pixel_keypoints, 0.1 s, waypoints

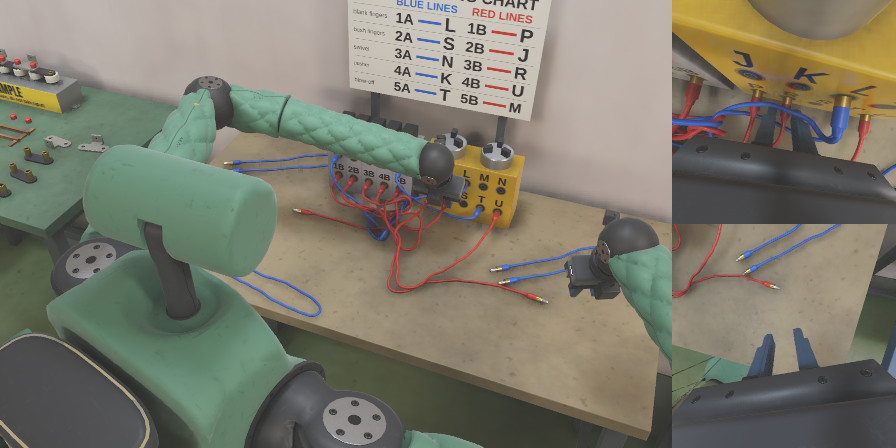R 455 120 1224, 2 42 91, 100 -4 0, 27. L 259 -55 1617, 24 36 90, 91 23 -33, 21. Base. Camera 1076, -3 -76 -65

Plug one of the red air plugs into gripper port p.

R769561500 L601438506615472505597464506
